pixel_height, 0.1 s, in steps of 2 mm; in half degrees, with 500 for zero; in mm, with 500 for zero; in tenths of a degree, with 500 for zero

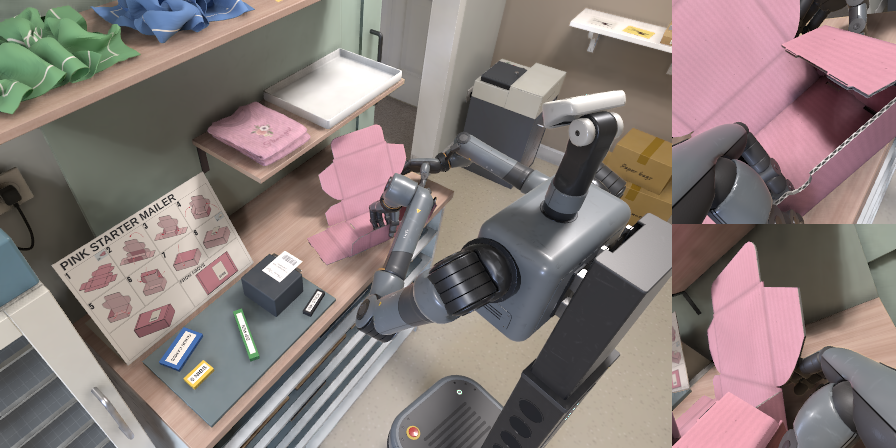R 231 1025 1210, -54 40 -74, -80 1 60, 94, tips 17 -8 123, 29 102 125, 6 102 125, -18 102 121. L 160 1045 1025, 10 97 -20, 43 -23 -87, 0, tips 16 -24 123, 23 -38 120, 6 -39 120, -13 -47 121. Base. Camera 1933, 0 71 71, 100 0 0

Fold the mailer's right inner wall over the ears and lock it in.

R403187453501501500501t500500500i500500500m500500500r500499499 L386230441499500500500t503480495i499514491m500500500r500500500 B500500500
